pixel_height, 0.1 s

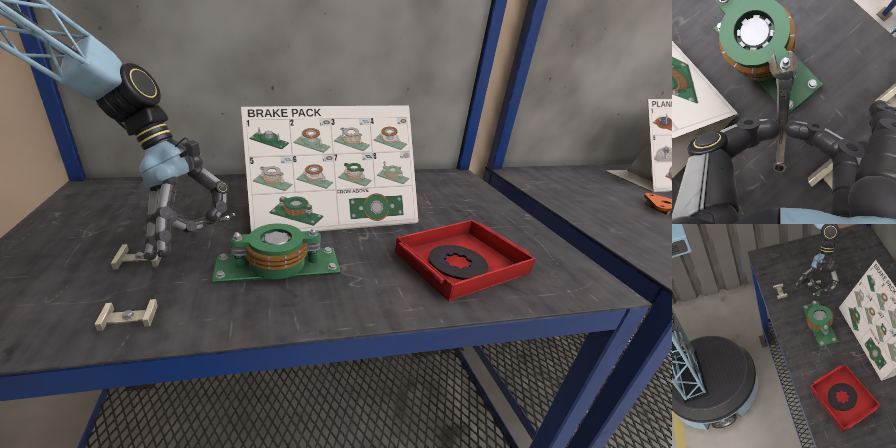R -248 371 650, 47 86 -19, -54 11 -83, 5, tips 0 -17 158, 30 114 165, 0 11 160, -30 115 165. Base. Camera 447, 2 49 87, 100 -4 0

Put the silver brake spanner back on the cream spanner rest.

R203215097500498501495t500504498i500500500m500495497r500502498 B500500500
